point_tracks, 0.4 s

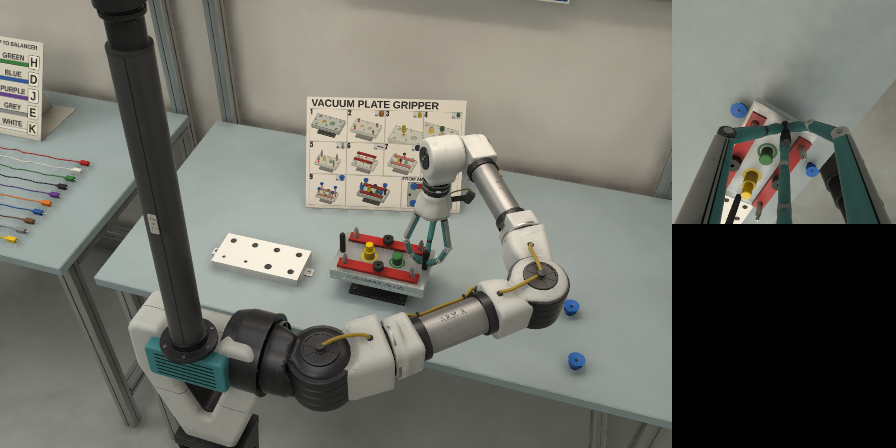R 207 80 1561, -2 75 66, -30 63 -72, 8, tips 0 -8 198, 10 6 199, -9 6 199. Base. Camera 1246, -2 -73 -68
0: (430.3, 218.3, 1.481)
1: (425.8, 253.5, 1.571)
2: (423.4, 261.5, 1.551)
3: (0.000, -0.008, 0.198)
4: (0.010, 0.006, 0.199)
5: (-0.009, 0.006, 0.199)
base: (0.000, 0.000, 0.000)

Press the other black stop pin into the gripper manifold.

0: (430.2, 218.0, 1.480)
1: (425.3, 254.4, 1.567)
2: (423.6, 260.2, 1.553)
3: (0.000, -0.001, 0.197)
4: (0.002, 0.001, 0.196)
5: (0.000, 0.000, 0.196)
